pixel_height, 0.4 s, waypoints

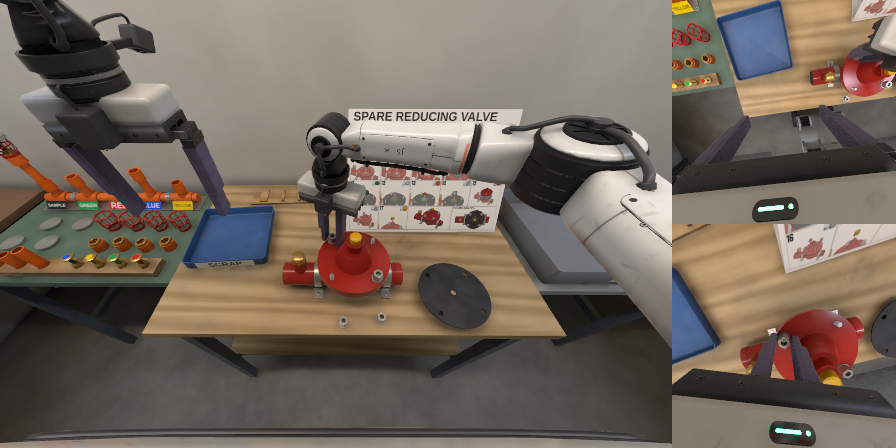R -9 434 348, 0 100 0, 90 0 -43, 27. L -249 245 260, 0 100 0, 100 0 -1, 128. Base. Head 0 48. Camera 564, 0 74 67, 100 0 0

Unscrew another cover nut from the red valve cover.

R331236129500608500500 L178205319
